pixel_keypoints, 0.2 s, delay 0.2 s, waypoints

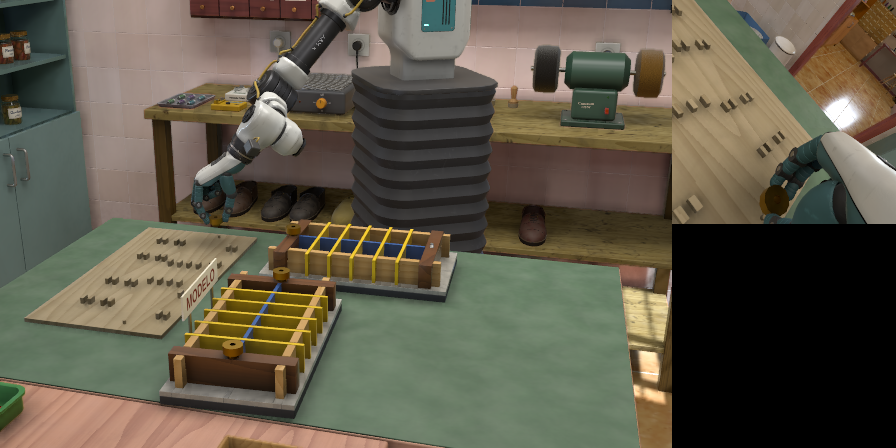R -254 -16 1765, 0 94 33, -100 2 -6, 20, tips 15 27 124, 24 63 126, 6 60 125, -10 41 57, -21 41 52. Base. Camera 640, 0 -94 -34

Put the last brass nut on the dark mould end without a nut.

R403390478412473480400474476t502514496i498492497m500494498r500500500l500500500 B500500499
